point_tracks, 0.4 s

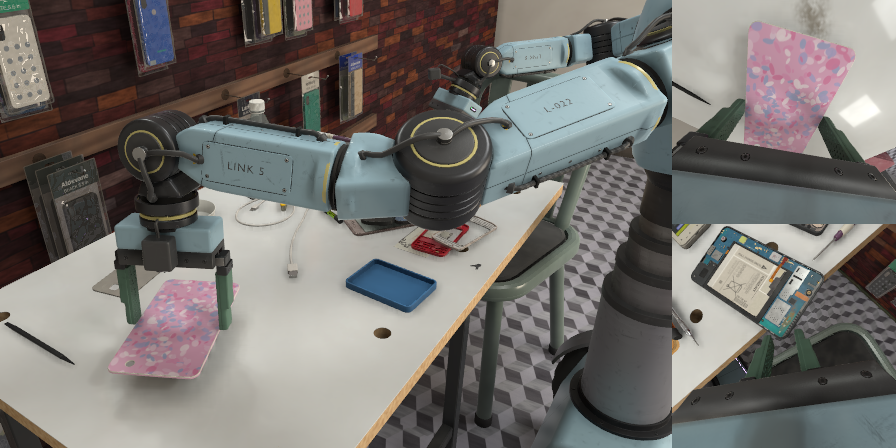R 214 -175 1323, -49 86 16, -45 -41 79, 30. L -190 110 715, 0 94 34, 99 4 -11, 103. Camera 483, -2 -88 -47
0: (459.2, 96.6, 1.304)
1: (437.6, 147.8, 1.303)
2: (424.6, 141.1, 1.343)
10: (168.4, 220.3, 0.674)
11: (227.7, 316.7, 0.708)
12: (129.1, 310.8, 0.722)

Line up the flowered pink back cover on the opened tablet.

10: (225.6, 167.7, 0.722)
11: (276.6, 260.8, 0.755)
12: (186.9, 255.3, 0.771)
